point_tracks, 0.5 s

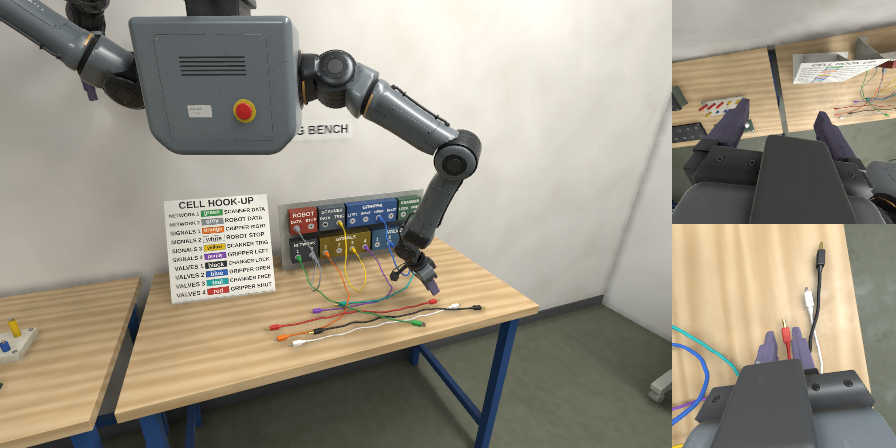R 331 221 1182, 50 72 48, 32 36 -88, 24. L -681 -386 1036, 2 88 47, 100 -2 -1, 94. Base. Camera 714, 0 -93 -38
0: (417.6, 264.2, 1.125)
1: (427.6, 284.0, 1.201)
2: (434.8, 290.6, 1.163)
10: (95.2, 50.4, 0.980)
11: (127.8, 94.5, 1.036)
12: (90.2, 95.3, 1.037)
base: (0.000, 0.000, 0.000)

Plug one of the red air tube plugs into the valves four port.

0: (415.9, 275.6, 1.143)
1: (426.0, 294.8, 1.219)
2: (433.1, 301.5, 1.180)
10: (95.1, 50.3, 0.980)
11: (127.8, 94.5, 1.036)
12: (90.2, 95.3, 1.037)
